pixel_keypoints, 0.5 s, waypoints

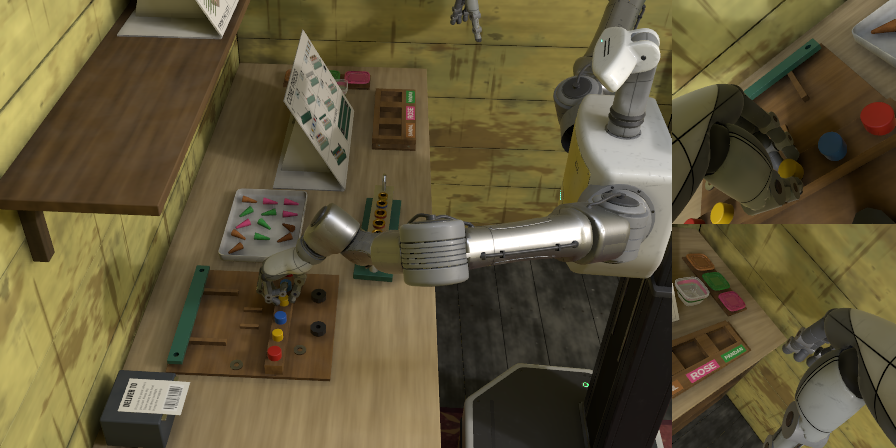R 345 -521 2068, 0 79 61, -31 -58 75, 104, tips 9 -10 133, 25 112 135, 7 113 135, -11 113 131. L -112 155 1651, 1 79 61, 100 3 -4, 15, tips 16 -33 134, 25 -65 135, 6 -64 135, -11 -44 70. Base. Camera 1189, 0 -79 -61

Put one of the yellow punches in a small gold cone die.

R632145500 L457487481464554482455554482t500490498i499504499m500505498r500500494 B500500500
